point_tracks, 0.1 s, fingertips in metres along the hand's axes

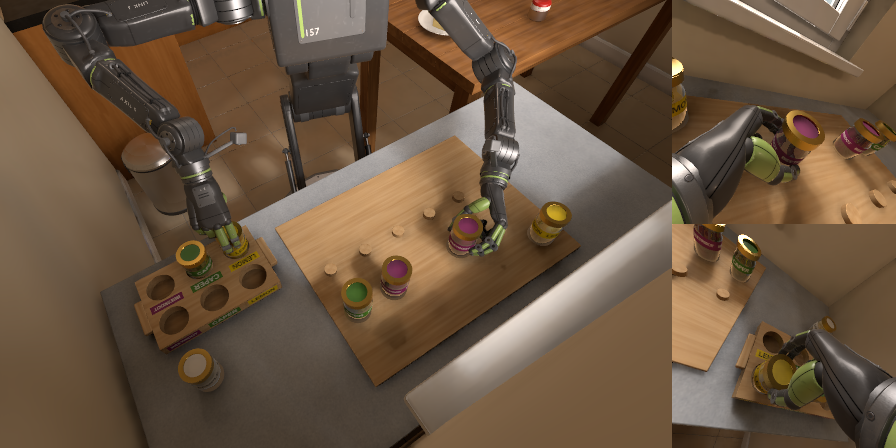R -232 19 847, 4 56 83, 37 76 -53, 54, tips 15 12 124, 24 80 125, 6 81 125, -10 43 56, -22 42 51. L 286 32 872, -72 67 18, -53 -70 49, 53, tips 14 -12 124, 24 -81 126, 6 -81 126, -10 -40 66, -21 -39 60. Base. Camera 1650, -4 -55 -83
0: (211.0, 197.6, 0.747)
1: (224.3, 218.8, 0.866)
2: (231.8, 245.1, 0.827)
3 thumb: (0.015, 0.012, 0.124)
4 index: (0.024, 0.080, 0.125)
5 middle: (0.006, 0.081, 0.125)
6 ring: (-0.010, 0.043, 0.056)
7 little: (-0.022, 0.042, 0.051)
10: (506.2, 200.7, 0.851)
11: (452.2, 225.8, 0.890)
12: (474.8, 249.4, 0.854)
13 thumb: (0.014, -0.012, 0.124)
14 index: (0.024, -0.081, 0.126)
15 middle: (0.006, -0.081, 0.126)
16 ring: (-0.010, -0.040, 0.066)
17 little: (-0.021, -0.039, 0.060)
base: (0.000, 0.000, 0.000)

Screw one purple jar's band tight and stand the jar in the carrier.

0: (211.0, 197.4, 0.748)
1: (224.1, 217.9, 0.868)
2: (232.0, 245.8, 0.826)
3 thumb: (0.015, 0.009, 0.124)
4 index: (0.024, 0.083, 0.125)
5 middle: (0.006, 0.084, 0.125)
7 little: (-0.022, 0.042, 0.050)
10: (505.9, 200.6, 0.851)
11: (453.9, 227.8, 0.887)
12: (472.1, 246.8, 0.858)
13 thumb: (0.015, -0.021, 0.123)
14 index: (0.023, -0.080, 0.125)
15 middle: (0.006, -0.079, 0.124)
16 ring: (-0.010, -0.040, 0.064)
17 little: (-0.021, -0.040, 0.058)
